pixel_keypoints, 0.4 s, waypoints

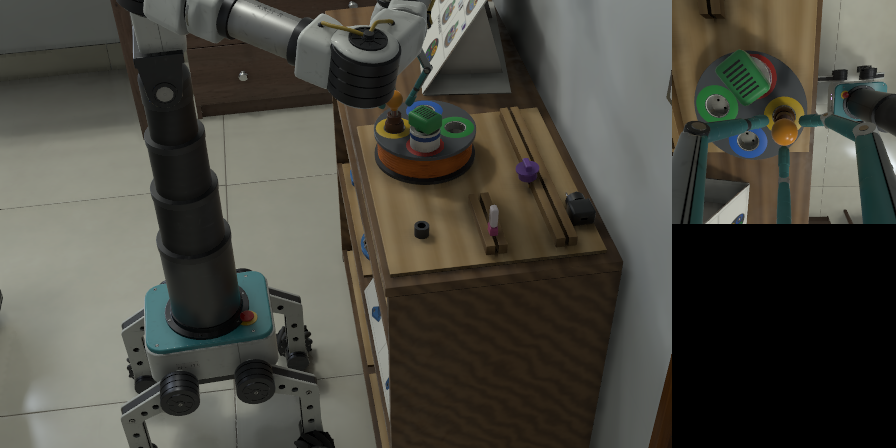R 112 -242 1880, 5 76 64, -91 -23 34, 44, tips 0 -29 199, 24 15 199, -25 14 200. Base. Camera 1174, -5 -76 -64

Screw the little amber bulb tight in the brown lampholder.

R556228500572301513542320487t500500500i500500500m500500500 B500500500
